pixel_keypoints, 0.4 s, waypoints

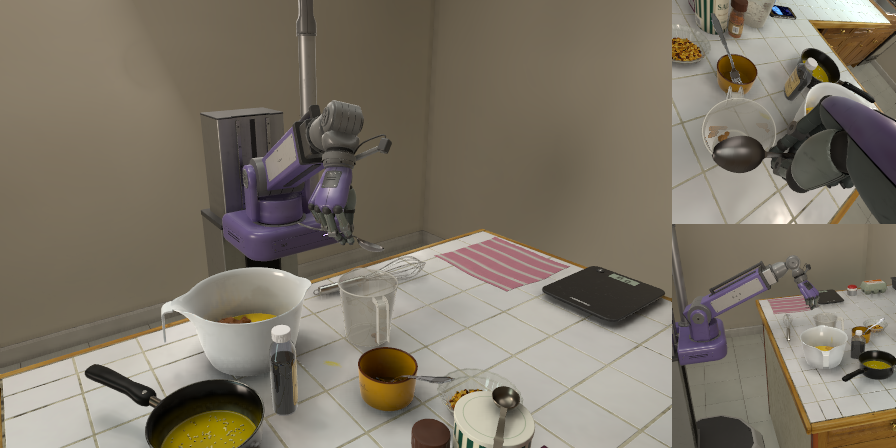R 22 26 953, 21 88 42, -42 47 -78, 0, tips 15 45 121, 24 52 120, 6 52 122, -8 29 64, -17 31 57. Camera 537, -1 -94 -35

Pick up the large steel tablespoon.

R408421489432504482424512487t501508497i498496498m500498499r500500499l501500500
